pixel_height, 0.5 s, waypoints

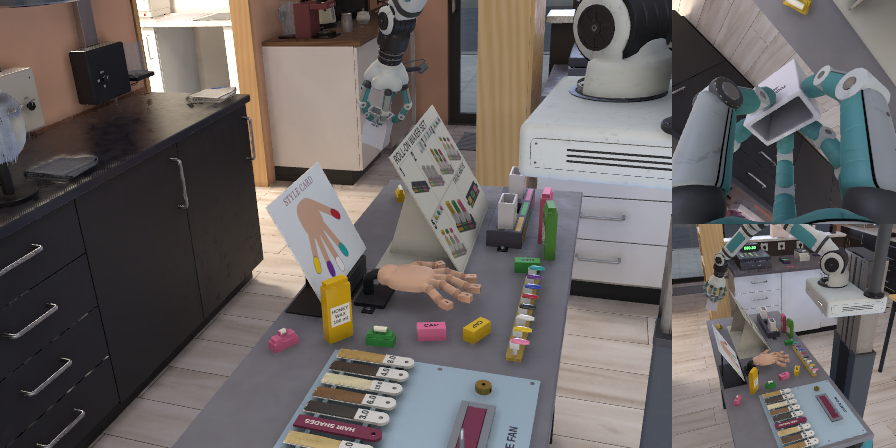R 79 459 1715, -17 94 30, -52 17 -84, 33, tips 0 -26 147, 37 -12 146, 13 20 146, -13 20 145, -38 -12 146. Base. Camera 725, -3 40 92, 100 6 0

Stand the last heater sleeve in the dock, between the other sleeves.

R416075363511563534485t500517492i478506491m493480489r507483491l523507491 B500500500
